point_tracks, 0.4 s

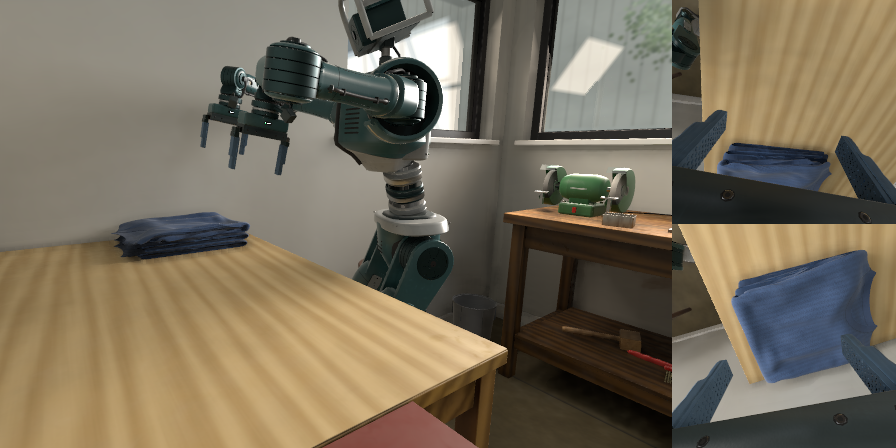R -346 -235 1188, -20 97 15, -80 -7 -59, 110. L -193 -138 936, -21 96 21, -80 -4 -60, 110. Base. Camera 1101, 1 -98 -19
0: (228.2, 106.7, 1.169)
1: (242.1, 150.2, 1.226)
2: (200.9, 142.3, 1.149)
10: (263.7, 115.6, 0.910)
11: (229.5, 162.3, 0.897)
12: (279.1, 169.3, 0.974)
base: (0.000, 0.000, 0.000)

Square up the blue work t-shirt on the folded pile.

0: (230.3, 99.7, 1.126)
1: (244.9, 145.2, 1.181)
2: (202.3, 136.6, 1.103)
10: (263.8, 115.6, 0.910)
11: (229.5, 162.3, 0.897)
12: (279.1, 169.3, 0.974)
